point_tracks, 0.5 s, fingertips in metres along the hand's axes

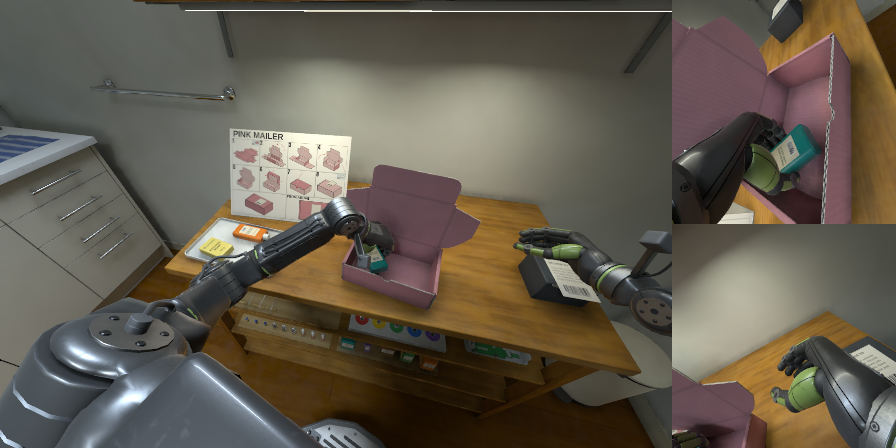R 423 38 532, -65 -11 75, 69 -49 53, 26, tips 15 26 125, 21 67 125, 4 67 125, -13 68 122, -28 70 109. L 106 89 675, -6 58 82, -96 18 -20, 47, tips 15 -14 124, 21 -76 125, 4 -76 125, -12 -75 121, -27 -73 109. Base. Head 30 43. Camera 1374, 0 -73 -68
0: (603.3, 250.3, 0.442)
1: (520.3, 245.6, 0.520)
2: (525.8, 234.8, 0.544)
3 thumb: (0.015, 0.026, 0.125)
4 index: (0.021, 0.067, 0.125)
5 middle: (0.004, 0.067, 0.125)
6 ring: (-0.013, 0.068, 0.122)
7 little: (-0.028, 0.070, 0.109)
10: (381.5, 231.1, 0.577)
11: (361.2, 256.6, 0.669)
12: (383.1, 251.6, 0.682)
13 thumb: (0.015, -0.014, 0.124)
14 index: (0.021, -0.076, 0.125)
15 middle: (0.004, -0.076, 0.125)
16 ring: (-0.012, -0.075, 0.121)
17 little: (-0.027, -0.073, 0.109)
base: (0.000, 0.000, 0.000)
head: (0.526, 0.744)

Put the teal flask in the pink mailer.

0: (603.4, 250.3, 0.442)
1: (520.3, 245.6, 0.520)
2: (525.8, 234.8, 0.544)
3 thumb: (0.015, 0.026, 0.124)
5 middle: (0.004, 0.068, 0.125)
7 little: (-0.028, 0.069, 0.109)
10: (379.7, 239.5, 0.597)
11: (362.5, 262.7, 0.690)
12: (379.3, 258.8, 0.701)
13 thumb: (0.015, -0.018, 0.124)
14 index: (0.021, -0.074, 0.125)
15 middle: (0.004, -0.075, 0.125)
17 little: (-0.027, -0.072, 0.109)
head: (0.524, 0.745)
